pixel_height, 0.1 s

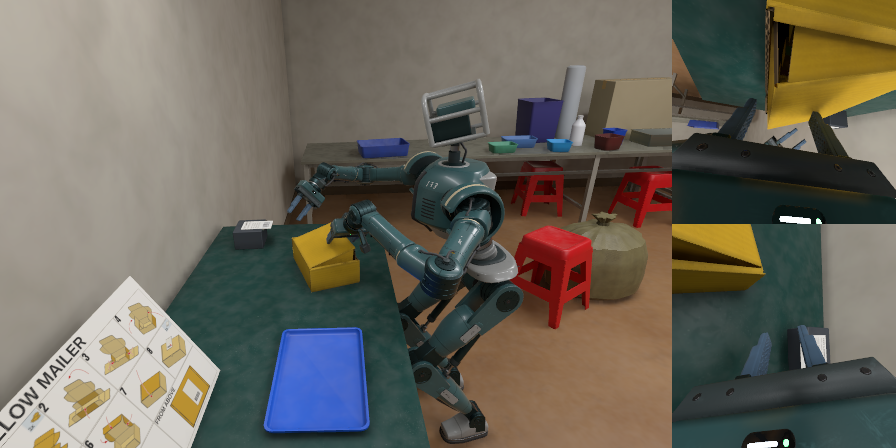R -174 545 1382, -58 62 -52, -64 -75 -17, 38. L -3 555 1169, -30 70 65, -94 -12 -32, 74. Base. Camera 672, -1 39 92, 100 4 0

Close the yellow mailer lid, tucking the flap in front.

R288215116512531512500 L344240106504500489516 B500500500
